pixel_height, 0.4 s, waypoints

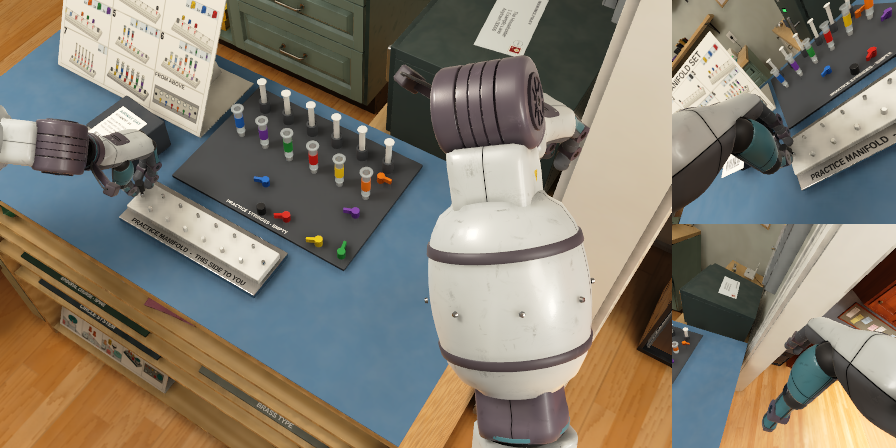R 201 697 546, 0 100 0, 76 0 65, 119, tips 21 -14 152, 30 130 154, 6 130 155. L -398 1119 880, -10 99 6, -54 0 -84, 7, tips 21 -44 153, 34 -72 155, 8 -72 154. Base. Camera 1189, -1 82 57, 100 2 0

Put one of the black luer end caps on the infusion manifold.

R513180492 L137183067500500500493t501491498i499505499m500504498 B500500500
